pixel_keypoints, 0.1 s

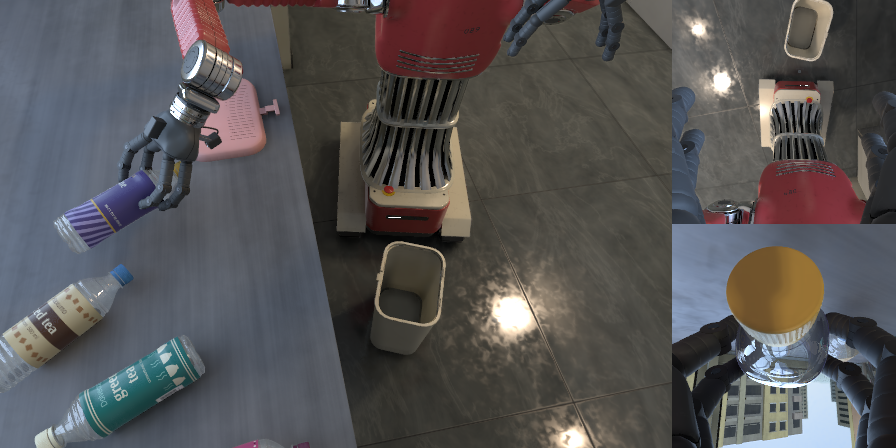R -327 -58 794, -57 76 31, 65 65 -39, 55, tips 19 -35 146, 18 36 146, -18 33 146, -18 -36 146. L 352 -284 732, -3 56 83, -100 -5 -1, 126, tips 18 74 147, 18 -74 147, -18 -74 147, -18 74 147. Camera 1479, 3 -56 -83

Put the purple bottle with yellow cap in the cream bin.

R350342478309419472331451486t500508499i500486497m500487498r500513498 L758127500
